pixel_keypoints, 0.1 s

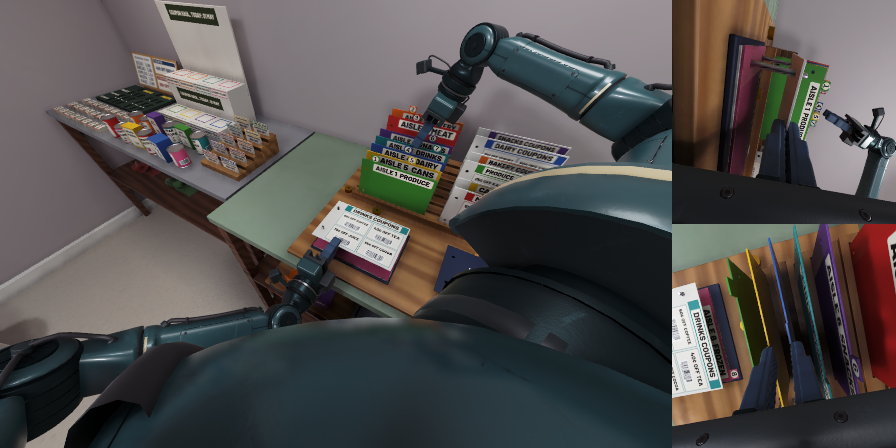R 210 -212 582, -28 53 80, 50 -63 59, 16. L -2 48 555, 49 -66 57, 0 -66 -75, 2. Base. Head -35 49. Camera 514, 0 -66 -75

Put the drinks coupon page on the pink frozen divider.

R625303516589375517593366516 L471588500498525504498531495
